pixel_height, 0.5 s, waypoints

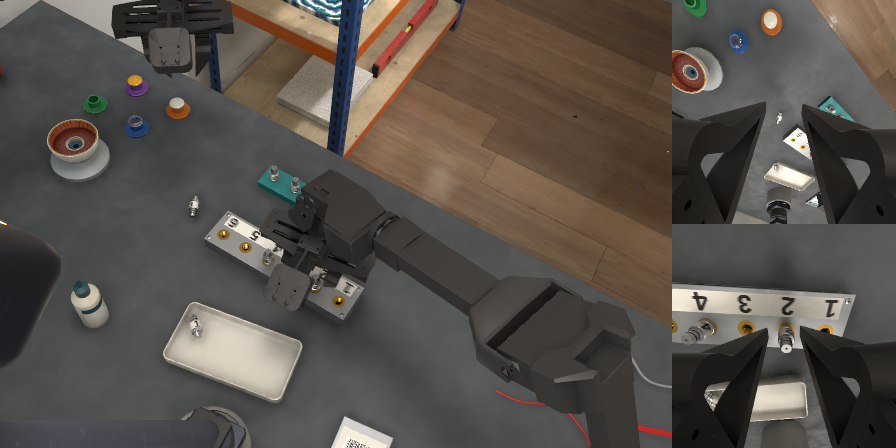R 34 835 454, 0 100 0, 91 1 -42, 29. L -162 690 696, 1 100 1, 99 -1 13, 33. Camera 882, 6 84 55, 100 -8 0

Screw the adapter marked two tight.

R314277047500499500494 L182069192
